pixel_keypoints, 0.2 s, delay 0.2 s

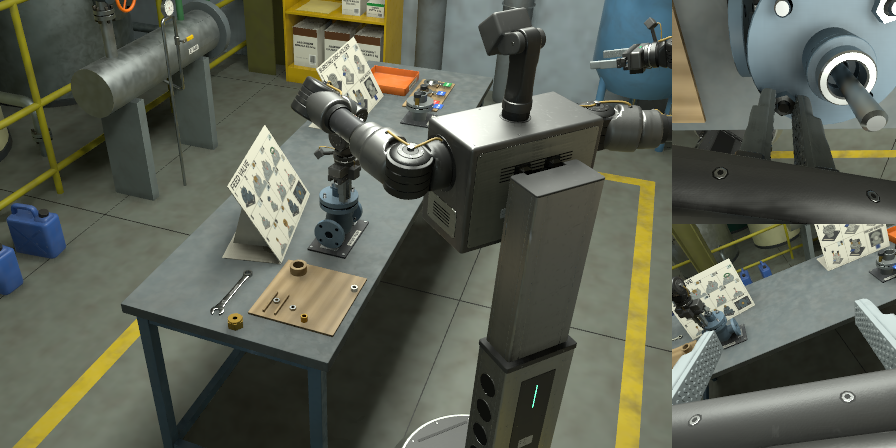R 753 -466 2012, -79 -5 61, 57 -42 71, 110. L 27 -86 2191, 1 83 55, 59 -45 67, 16. Base. Camera 2118, 0 -83 -55

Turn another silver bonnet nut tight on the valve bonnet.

R807248500 L508407499511458494504458505 B500500500
